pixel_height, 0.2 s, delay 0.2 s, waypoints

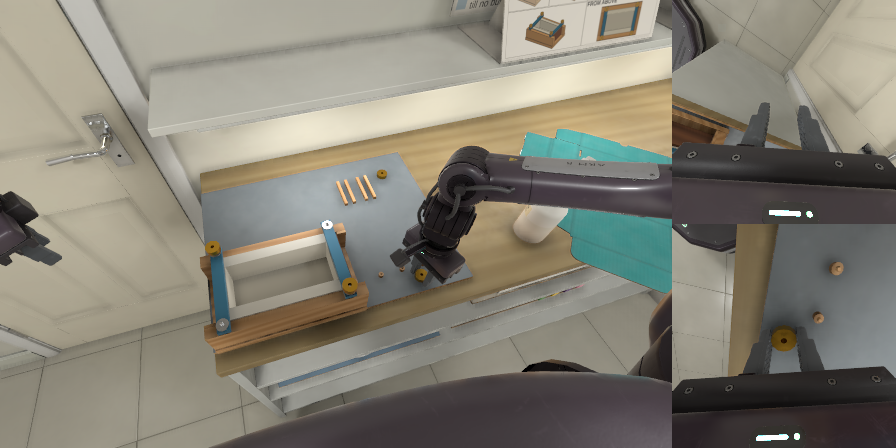R 184 628 323, 0 100 0, -58 0 82, 27. L -476 457 280, -4 99 16, -72 -14 68, 32. Base. Head -16 54. Camera 657, 0 81 59, 100 0 0

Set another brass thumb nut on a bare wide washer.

R424268054500500500496 L043249200 B500500500
